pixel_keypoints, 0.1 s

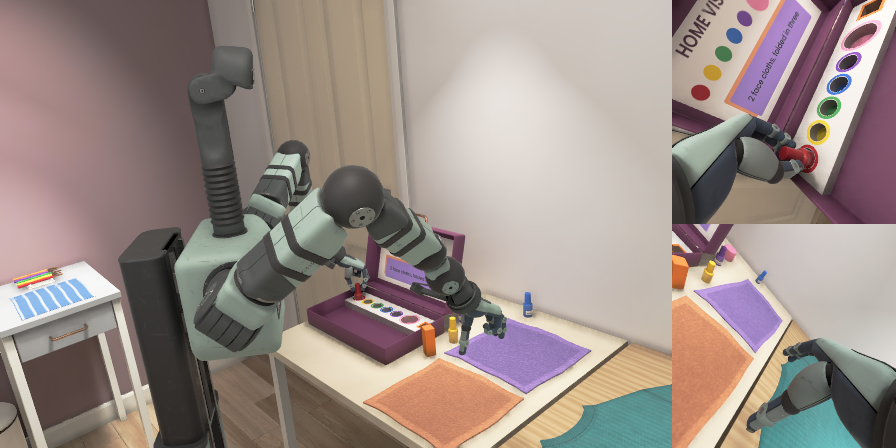R 288 233 1138, 11 95 30, 83 -25 49, 81, tips 13 -11 103, 20 89 104, 5 90 105, -9 34 56. L 67 196 1779, 11 94 31, -96 18 -23, 15, tips 12 -25 105, 20 -52 106, 5 -52 105, -9 -36 47. Base. Camera 798, -11 -95 -30

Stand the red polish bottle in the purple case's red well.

R641590500t500500500i500500500m500500500r500500500 L517539500513595499528590501t500505500i499493499m501494500r500501505 B500500500
